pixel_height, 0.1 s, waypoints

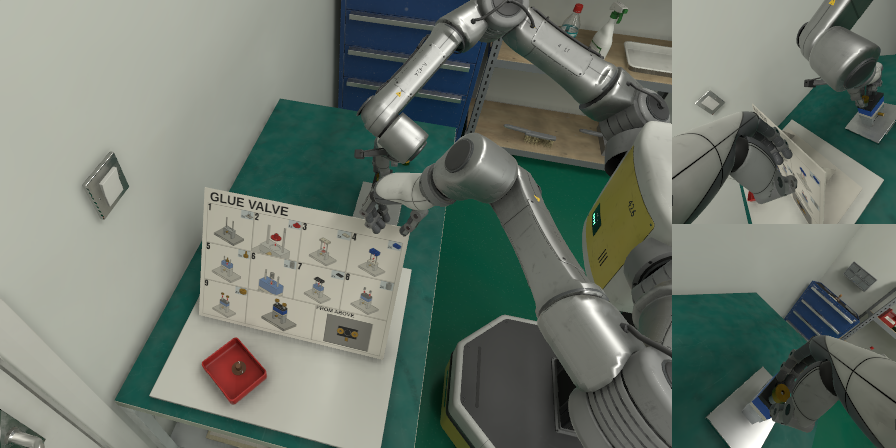R 125 805 835, -1 100 1, -2 -1 100, 33, tips 14 25 134, 25 74 134, 7 76 136, -11 44 66. L 117 645 545, 0 100 0, 86 0 -52, 24, tips 15 -30 134, 25 -71 135, 6 -71 135, -11 -72 131. Base. Camera 963, 2 77 64, 100 -2 0

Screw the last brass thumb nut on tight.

R380173158501401499499t500501500i500501501m499499499r500499504 L393223317500500500499t500500500i500500500m500501500r500502500 B500500500
